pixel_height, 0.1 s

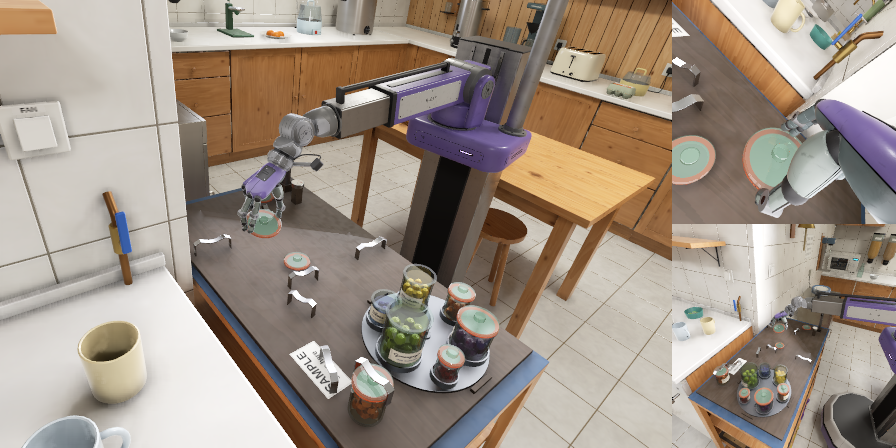R -113 561 863, 0 100 0, -65 0 -76, 82, tips 15 -1 122, 24 94 122, 6 97 123, -8 28 64, -17 31 57. Base. Camera 674, 6 54 84, 99 -11 0

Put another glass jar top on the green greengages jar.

R278225125500496500485t500518500i500497501m500488500r500500498l500500500
